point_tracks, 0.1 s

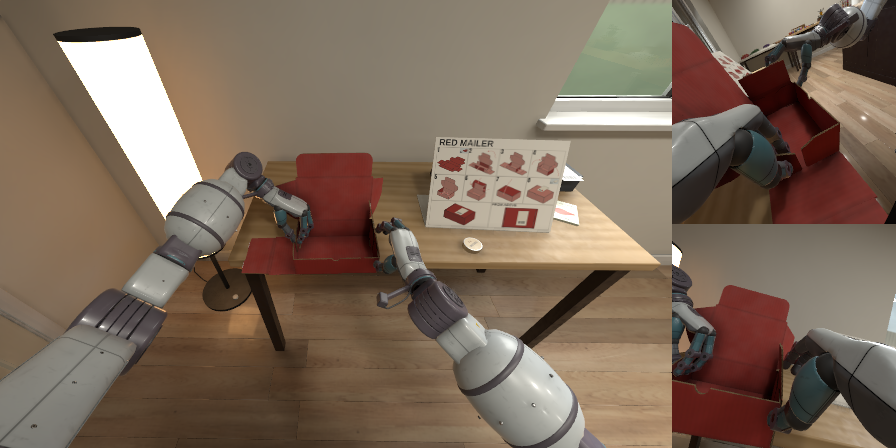R 123 64 717, -30 8 95, 15 -98 13, 74, tips 21 10 153, 30 105 154, 6 105 155. L -121 42 811, 9 84 53, -100 8 4, 0, tips 22 -48 152, 31 -65 154, 6 -66 154. Base. Head 0 43. Camera 1412, 0 -73 -68
0: (403.5, 246.5, 0.603)
1: (377.3, 263.2, 0.711)
2: (381.6, 229.3, 0.723)
3: (0.021, 0.010, 0.153)
4: (0.030, 0.105, 0.154)
5: (0.006, 0.105, 0.155)
10: (289.5, 202.4, 0.747)
11: (293.2, 236.6, 0.812)
12: (299.5, 236.1, 0.811)
13: (0.022, -0.048, 0.152)
14: (0.031, -0.065, 0.154)
15: (0.006, -0.066, 0.154)
base: (0.000, 0.000, 0.000)
head: (0.000, 0.751)

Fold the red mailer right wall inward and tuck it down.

0: (402.3, 246.1, 0.610)
1: (376.8, 260.5, 0.720)
2: (380.7, 229.7, 0.729)
3: (0.022, 0.016, 0.153)
4: (0.030, 0.104, 0.155)
5: (0.006, 0.103, 0.155)
10: (290.1, 204.2, 0.754)
11: (293.4, 238.3, 0.816)
12: (299.7, 237.9, 0.815)
13: (0.025, -0.070, 0.143)
14: (0.029, -0.050, 0.147)
15: (0.007, -0.056, 0.150)
head: (0.001, 0.752)
